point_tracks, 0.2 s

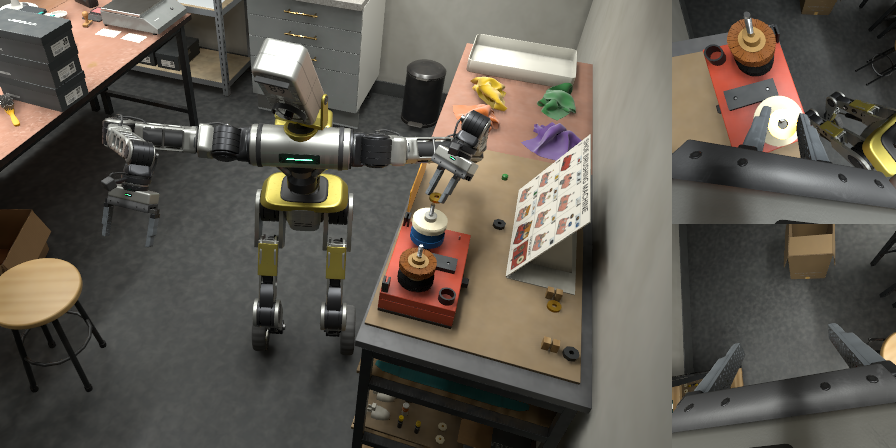R -516 31 1442, -19 97 14, -96 -22 19, 110. L 269 -78 1560, -45 86 25, -68 -51 53, 34. Base. Camera 1232, 3 -74 -67
0: (133.8, 188.0, 1.425)
1: (150.4, 241.4, 1.429)
2: (103.8, 229.7, 1.454)
10: (457.9, 154.1, 1.530)
11: (427.8, 189.0, 1.574)
12: (443.4, 198.8, 1.546)
base: (0.000, 0.000, 0.000)

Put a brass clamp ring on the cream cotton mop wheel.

0: (133.9, 188.0, 1.425)
1: (150.5, 241.3, 1.429)
2: (103.8, 229.7, 1.454)
10: (455.3, 156.8, 1.528)
11: (430.0, 194.7, 1.563)
12: (435.7, 198.4, 1.553)
